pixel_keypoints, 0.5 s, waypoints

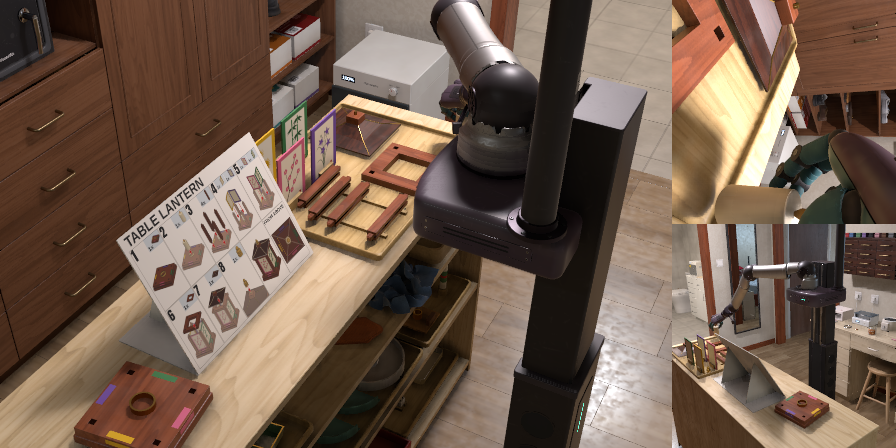R 315 -266 2366, 39 34 86, -78 -37 50, 29, tips 14 22 124, 24 68 126, 5 66 125, -10 41 57, -22 41 51. Base. Camera 2148, 0 -80 -60

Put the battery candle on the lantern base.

R601307480622344483609337480t505537486i497479493m500485493r499500500l500500500 B500500500
